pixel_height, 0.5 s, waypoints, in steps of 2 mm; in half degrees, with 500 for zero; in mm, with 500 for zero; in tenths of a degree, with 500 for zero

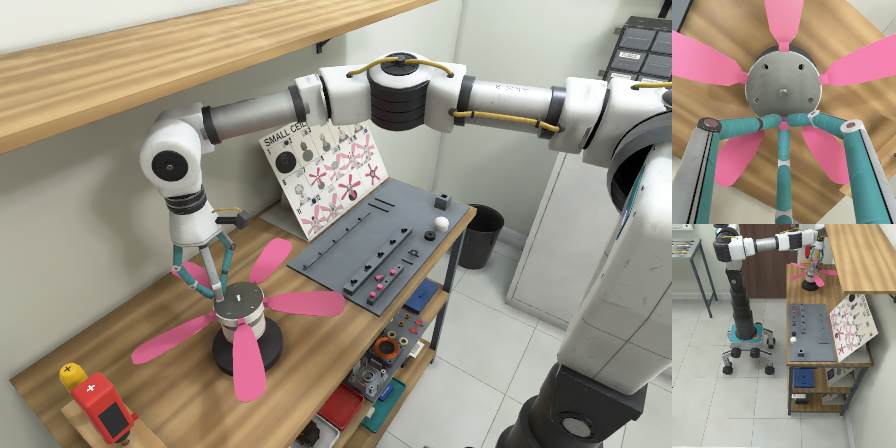R -223 578 533, 4 100 0, -52 2 -85, 7, tips 0 -9 198, 8 5 198, -9 5 199. Base. Camera 1544, 0 61 79, 100 0 0

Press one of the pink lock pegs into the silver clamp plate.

R216292483500500500518t500521492i470485485m532483482 B500500500
